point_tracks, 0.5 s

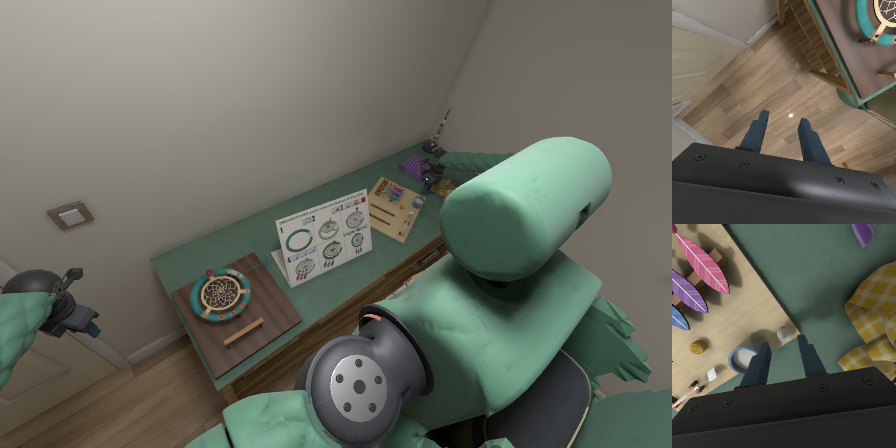R 484 -182 1642, -16 63 76, 77 -40 50, 38. L -626 264 756, -16 63 76, 97 24 0, 42. Base. Camera 1130, 16 -63 -76
0: (433.6, 172.5, 1.551)
1: (421.2, 191.1, 1.628)
2: (427.8, 187.4, 1.657)
10: (57.8, 309.1, 0.665)
11: (95.7, 331.8, 0.756)
12: (71.7, 325.8, 0.756)
base: (0.000, 0.000, 0.000)

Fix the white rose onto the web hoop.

0: (432.2, 175.9, 1.567)
1: (420.0, 194.2, 1.644)
2: (426.6, 190.5, 1.673)
10: (57.7, 309.2, 0.664)
11: (95.7, 331.9, 0.756)
12: (71.6, 325.9, 0.756)
